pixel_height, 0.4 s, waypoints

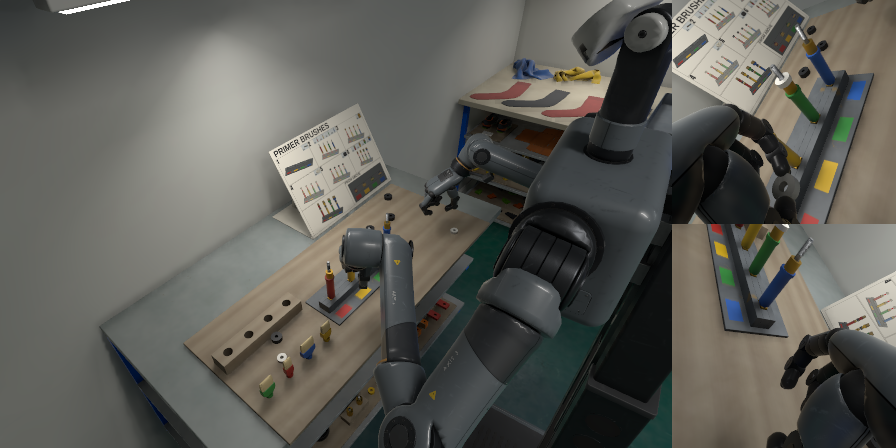R 261 790 1020, -1 100 0, -99 -1 -13, 24, tips 17 19 108, 26 74 109, 6 44 75, -13 40 67. L 17 741 714, 1 100 1, 17 0 -99, 7, tips 17 -29 107, 25 -61 109, 6 -44 66, -13 -41 59. Camera 875, -4 63 78, 100 6 0

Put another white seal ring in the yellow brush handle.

R452223039500497500501t500500500i500500500m500500500r500500500 L349242182500486501493t500497499i500504498m500500500r500500500
